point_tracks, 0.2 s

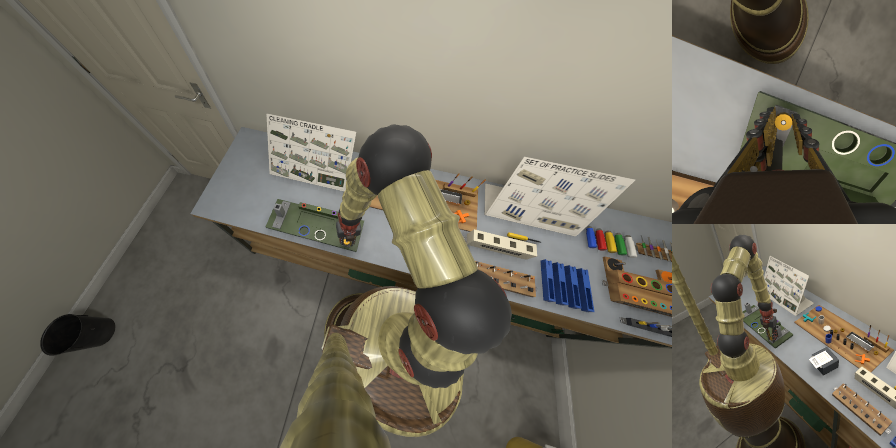R 48 77 1011, 0 40 92, -99 13 -6, 25. Base. Camera 1011, 0 -39 -92
0: (347.1, 230.3, 0.901)
1: (350.6, 239.4, 1.013)
2: (340.8, 240.7, 1.010)
base: (0.000, 0.000, 0.000)

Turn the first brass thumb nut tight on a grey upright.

0: (347.1, 230.4, 0.901)
1: (348.0, 240.4, 1.011)
2: (343.6, 239.7, 1.012)
